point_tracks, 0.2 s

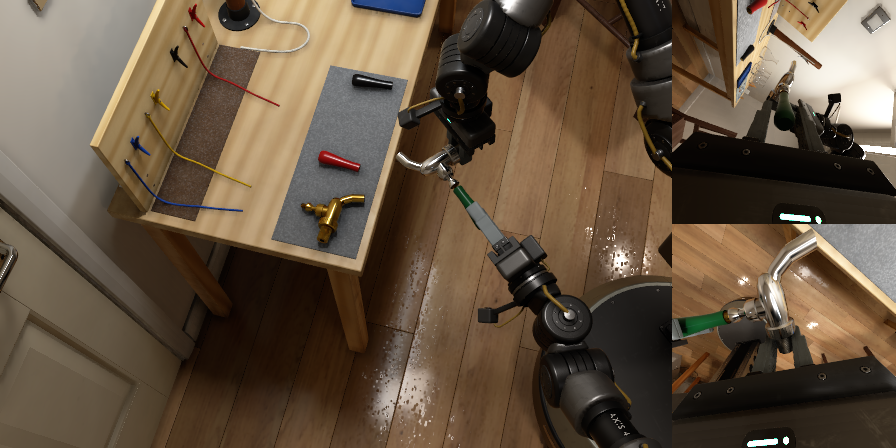R 202 -119 1205, 12 46 88, -49 -75 45, 20. L 222 -15 1152, -50 -77 39, -39 -21 -90, 34. Camera 1231, -8 -40 -91
0: (461.3, 105.6, 1.099)
1: (466.2, 158.3, 1.196)
2: (452.3, 140.9, 1.214)
10: (524.1, 275.3, 1.104)
11: (474.0, 209.6, 1.127)
12: (481.4, 217.2, 1.176)

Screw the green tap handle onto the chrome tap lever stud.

0: (461.8, 104.9, 1.099)
1: (463.0, 153.5, 1.200)
2: (456.0, 144.8, 1.209)
10: (524.2, 275.7, 1.104)
11: (467.6, 215.7, 1.134)
12: (488.3, 211.8, 1.170)
